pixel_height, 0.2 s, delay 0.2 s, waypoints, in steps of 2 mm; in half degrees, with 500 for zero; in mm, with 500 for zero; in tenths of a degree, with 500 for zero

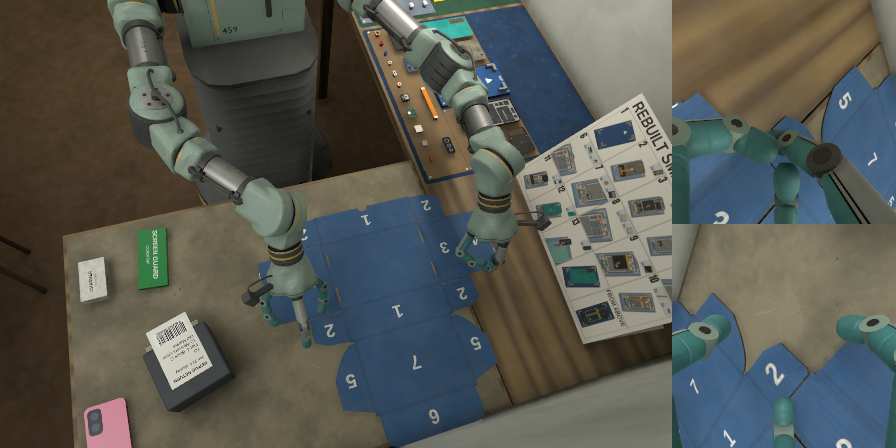R -8 859 182, 17 79 -59, -22 62 76, 88, tips 0 -52 147, 45 26 146, -45 26 146. L 378 859 295, 17 79 -59, 22 -61 -76, 10, tips 0 -9 144, 13 -6 119, -13 -6 118. Base. Camera 1769, 6 91 41, 100 -7 0

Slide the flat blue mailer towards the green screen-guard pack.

R299321455501500500501t500501501i500500500m500500500 L489270455500500500501t500510503i503497489m497496490 B500500500
